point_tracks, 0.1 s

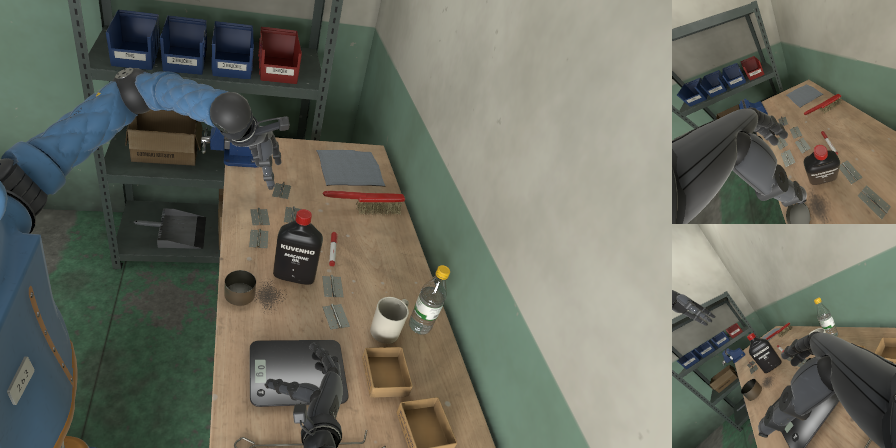R -74 267 934, -68 -23 69, 72 -39 58, 90, tips 17 -7 124, 28 100 125, 6 100 125, -17 100 121. L -141 -117 1102, 18 77 61, 4 62 -79, 75, tips 17 -1 124, 28 -92 125, 6 -93 125, -17 -93 121. Camera 1028, 17 -75 -64
0: (339.4, 397.9, 0.850)
1: (271.2, 384.6, 0.902)
2: (316.8, 351.5, 0.966)
3: (0.017, -0.007, 0.124)
4: (0.028, 0.100, 0.125)
5: (0.006, 0.100, 0.125)
6: (-0.017, 0.100, 0.121)
10: (255.2, 120.3, 1.029)
11: (269.1, 181.4, 1.065)
12: (271.8, 158.3, 1.140)
13: (0.017, -0.001, 0.124)
14: (0.028, -0.092, 0.125)
15: (0.006, -0.093, 0.125)
16: (-0.017, -0.093, 0.121)

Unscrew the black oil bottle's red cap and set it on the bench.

0: (337.3, 399.5, 0.858)
1: (267.9, 393.5, 0.903)
2: (310.4, 357.5, 0.973)
4: (0.029, 0.100, 0.125)
6: (-0.018, 0.100, 0.121)
10: (273.7, 129.9, 1.058)
11: (278.3, 189.7, 1.098)
12: (282.8, 165.7, 1.171)
16: (-0.017, -0.092, 0.121)
